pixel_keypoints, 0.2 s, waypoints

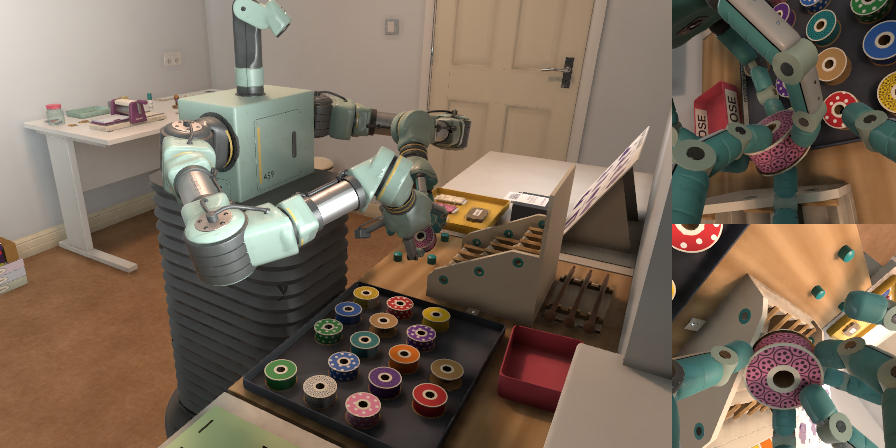R 167 23 1046, 37 42 83, 14 -91 40, 49, tips 0 -33 146, 28 16 146, -28 16 146. L 162 3 1070, -3 90 -44, -93 14 34, 46, tips 0 53 147, 16 -9 148, -20 -10 149. Base. Camera 594, 1 -92 -39

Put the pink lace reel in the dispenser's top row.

R567475500582542499584491501t500499500i501501500m499501500 L577424500566503498591498502t500500500i492502497m505500499 B500500500
